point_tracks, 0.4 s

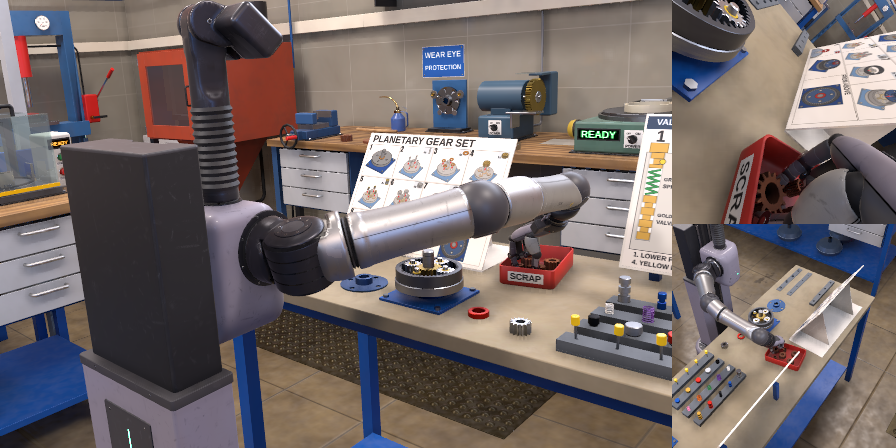R 379 94 1348, 6 97 24, -54 -17 82, 16, tips 12 19 104, 12 57 105, 6 38 52, -8 36 47. Base. Camera 1268, -6 -97 -24
0: (523.5, 211.6, 1.319)
1: (530.1, 271.6, 1.333)
2: (516.3, 267.5, 1.363)
3: (0.012, 0.019, 0.104)
4: (0.012, 0.057, 0.105)
5: (0.006, 0.038, 0.052)
6: (-0.008, 0.036, 0.047)
base: (0.000, 0.000, 0.000)

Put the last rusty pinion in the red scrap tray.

0: (523.4, 211.6, 1.319)
1: (530.8, 271.8, 1.332)
2: (515.3, 267.2, 1.365)
3: (0.012, 0.015, 0.104)
4: (0.012, 0.060, 0.105)
6: (-0.008, 0.037, 0.047)
